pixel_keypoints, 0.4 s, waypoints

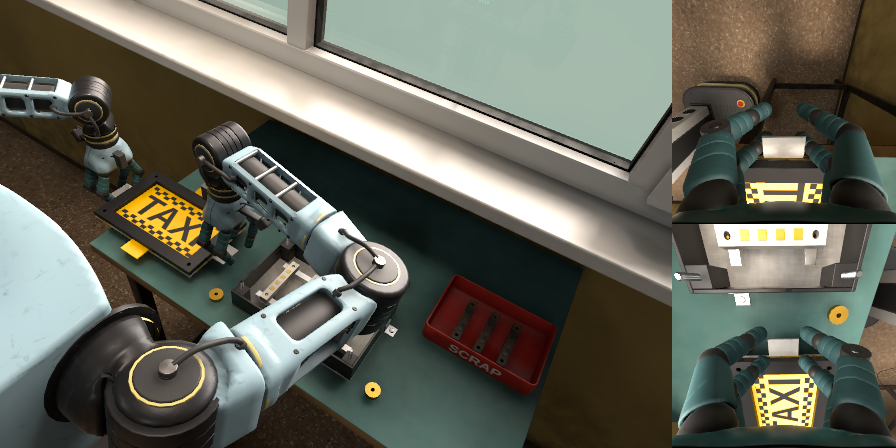R -192 40 871, -10 69 71, -54 57 -62, 33, tips 19 -25 131, 19 25 131, -19 25 131, -19 -25 131. L -461 -67 1003, -10 69 71, 53 -57 63, 25, tips 19 20 131, 19 -20 131, -19 -21 131, -19 20 131. Base. Camera 731, 10 -69 -72

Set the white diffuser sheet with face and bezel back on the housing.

R393485534410533538384569524t500489500i500511500m500511500r500489500 L270383499293442501274461497t500500500i500500500m500504498r500495499 B500500500
